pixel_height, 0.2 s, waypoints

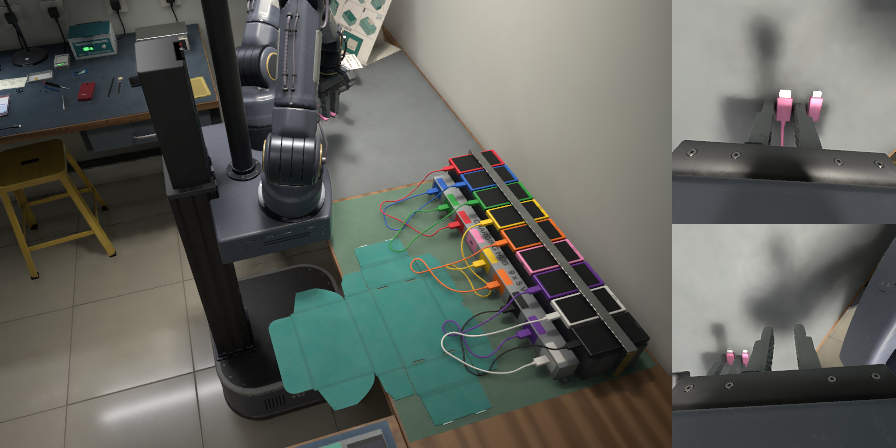R -33 866 1323, 0 100 0, -68 0 -73, 23. L -30 986 1499, 0 100 0, -80 0 -60, 22. Base. Camera 998, -1 71 70, 100 2 0

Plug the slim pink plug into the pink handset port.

R329110132500500499500 L330109017499500500478 B500500500
